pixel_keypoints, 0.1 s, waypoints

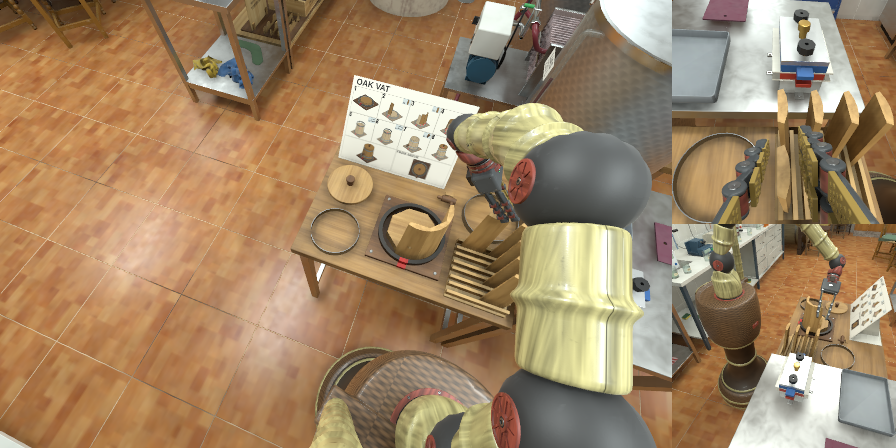R 462 -37 827, 62 60 51, -35 79 -50, 31. Base. Camera 1761, 0 -44 -90

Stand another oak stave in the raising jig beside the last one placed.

R649444534666475532665497533 B501500500
